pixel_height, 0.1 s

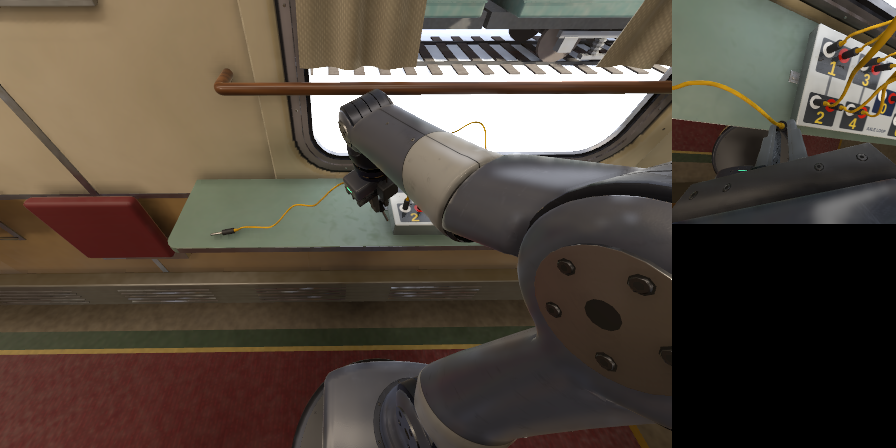R 93 414 411, 22 95 22, 82 -30 49, 12. Base. Head 0 50. Camera 521, 0 76 65, 100 0 0

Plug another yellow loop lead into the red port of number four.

R382201114511511511488
